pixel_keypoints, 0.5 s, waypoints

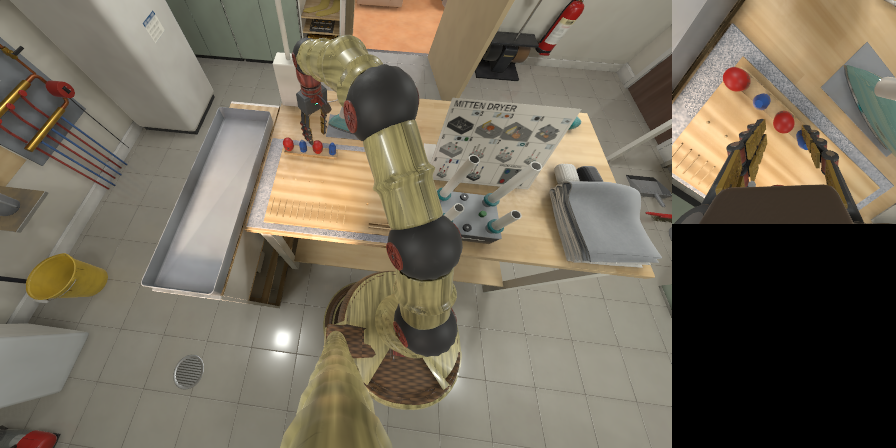R -78 -352 870, 0 39 92, 77 -58 24, 57. Base. Camera 796, 0 -38 -92

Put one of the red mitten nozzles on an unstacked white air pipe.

R478346570
